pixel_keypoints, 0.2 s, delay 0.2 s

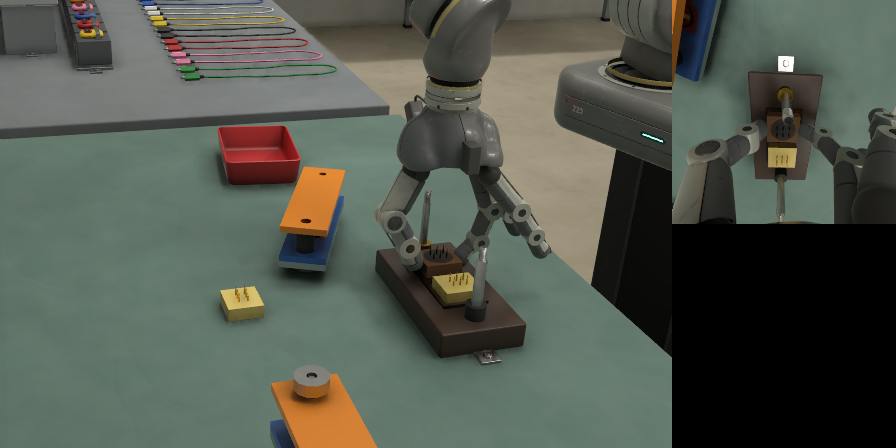R 120 30 1092, -3 90 43, 95 -11 28, 38, tips 0 -33 176, 30 113 166, 0 29 178, -30 113 166. Camera 552, 5 -90 -43

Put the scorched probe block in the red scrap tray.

R611298477585453481620448476t500512497i500488507m500482494r500487508
